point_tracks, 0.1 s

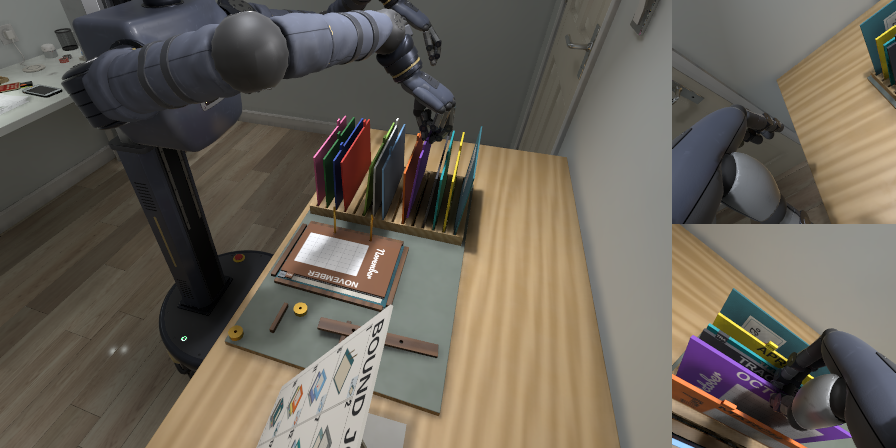R 195 -185 794, 2 75 66, 94 21 -27, 0, tips 15 40 124, 23 53 126, 7 53 125, -9 40 59, -19 35 59. L 196 -433 998, 2 76 65, -96 -18 23, 96, tips 15 12 123, 21 -106 124, 4 -106 125, -12 -107 122, -28 -104 102. Base. Camera 578, -2 -76 -65
0: (437.4, 76.2, 0.715)
1: (423.6, 133.4, 0.797)
2: (433.3, 134.8, 0.792)
3: (0.015, 0.040, 0.124)
4: (0.023, 0.053, 0.126)
5: (0.007, 0.053, 0.125)
6: (-0.009, 0.040, 0.059)
7: (-0.019, 0.035, 0.059)
10: (415.5, 6.0, 0.919)
11: (388.1, 56.0, 1.011)
12: (432.5, 59.4, 0.985)
13: (0.015, 0.012, 0.123)
14: (0.021, -0.106, 0.124)
15: (0.004, -0.106, 0.125)
16: (-0.012, -0.107, 0.122)
17: (-0.028, -0.104, 0.102)
base: (0.000, 0.000, 0.000)

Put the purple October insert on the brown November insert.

0: (441.8, 47.1, 0.682)
1: (426.9, 109.9, 0.764)
2: (437.0, 111.2, 0.758)
3: (0.020, 0.074, 0.106)
4: (0.019, 0.036, 0.117)
5: (0.005, 0.036, 0.115)
7: (-0.018, 0.035, 0.060)
10: (415.4, 5.8, 0.919)
11: (388.0, 55.9, 1.011)
12: (432.4, 59.3, 0.984)
